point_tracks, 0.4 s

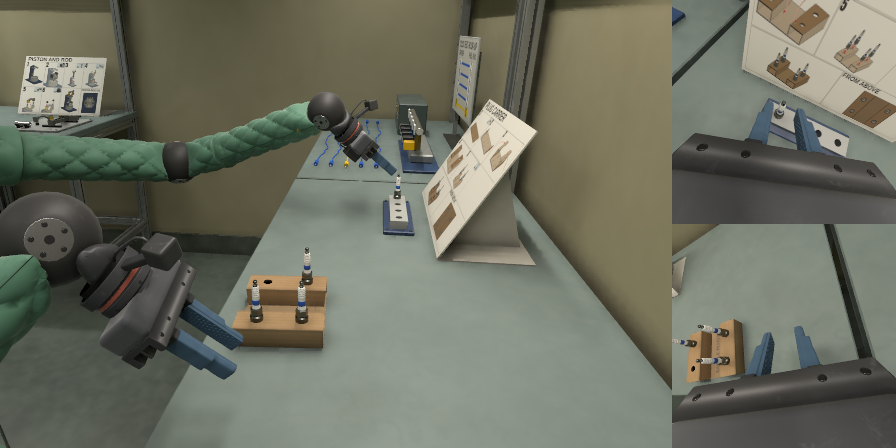R -120 140 531, 70 60 39, -2 56 -83, 30. L 130 -139 1197, 73 58 37, 17 37 -91, 30. Base. Camera 430, 2 -93 -38
0: (130.5, 290.9, 0.484)
1: (229.6, 334.3, 0.551)
2: (220.2, 369.9, 0.510)
10: (352.7, 135.2, 1.152)
11: (390.5, 169.2, 1.174)
12: (384.9, 163.9, 1.220)
base: (0.000, 0.000, 0.000)

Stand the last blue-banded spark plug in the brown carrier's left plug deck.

0: (130.4, 290.7, 0.484)
1: (229.5, 334.1, 0.551)
2: (220.0, 369.7, 0.510)
10: (357.0, 142.2, 1.161)
11: (394.4, 175.9, 1.182)
12: (388.8, 170.3, 1.228)
